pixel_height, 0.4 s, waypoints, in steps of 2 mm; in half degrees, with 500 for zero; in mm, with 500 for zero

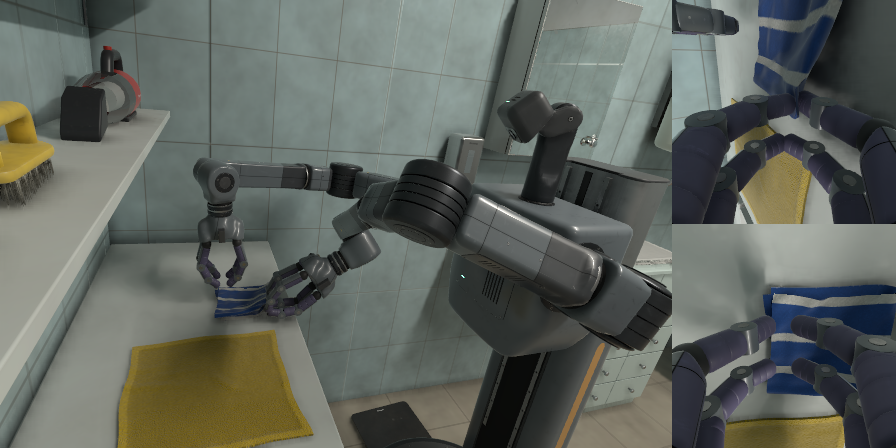R -239 517 904, 5 100 2, 95 -5 30, 12, tips 22 -16 176, 22 16 176, -22 16 176, -22 -18 176. L -102 539 836, -80 55 -23, 52 83 20, 0, tips 22 17 178, 22 1 171, -22 -5 177, -22 7 177. Camera 1445, 4 35 94, 99 -11 0

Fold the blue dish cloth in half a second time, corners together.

R226285459499500503490t500502499i500496499m500497499r500503499 L270302453499499501500t500488496i500522485m500539475r500462476
